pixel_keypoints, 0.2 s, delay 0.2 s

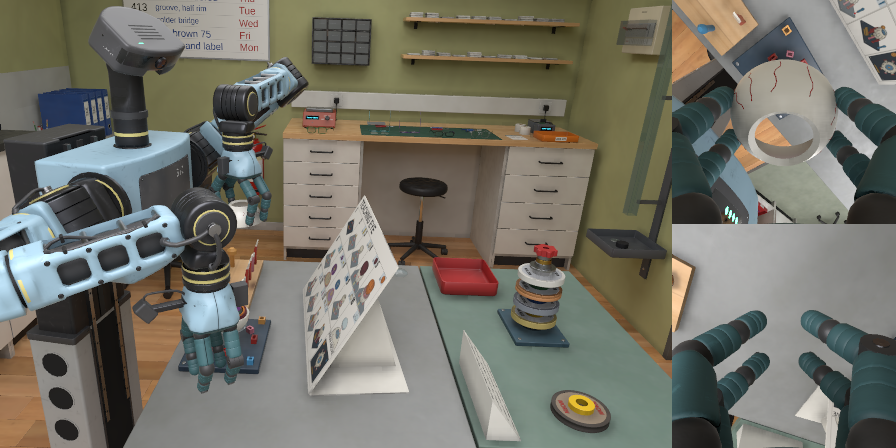R -170 201 713, -3 94 34, -50 -31 81, 24, tips 19 -20 132, 19 20 131, -19 20 131, -19 -20 131. L -193 -22 1056, -2 93 35, 81 22 -54, 68, tips 19 42 130, 19 -42 130, -19 -41 130, -19 41 129. Base. Camera 638, 3 -94 -34

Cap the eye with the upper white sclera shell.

R372600500380728502371704497t500500500i500500500m500500500r500499500 L388473492404564495378551488t500492500i500513499m500513499r500488499 B500500500
